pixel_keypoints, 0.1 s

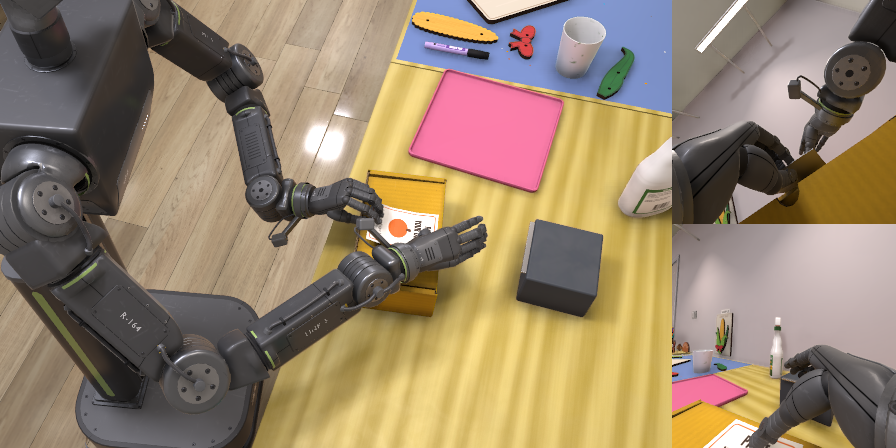R 196 8 1178, 42 -26 87, 86 -20 -47, 81, tips 16 -9 104, 17 89 104, 3 89 105, -11 90 102, -24 88 86. L 67 -7 1207, 88 44 17, -39 50 77, 4, tips 13 -33 104, 19 -48 105, 4 -50 105, -11 -46 101, -24 -46 92. Base. Camera 1091, 0 -57 -82

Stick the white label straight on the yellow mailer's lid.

R592538502586516502641498502t488492496i500499501m500499500r500500500l500500500 L476447500533501504542485496t499509500i500497500m500498500r500495501l500493500 B500500500
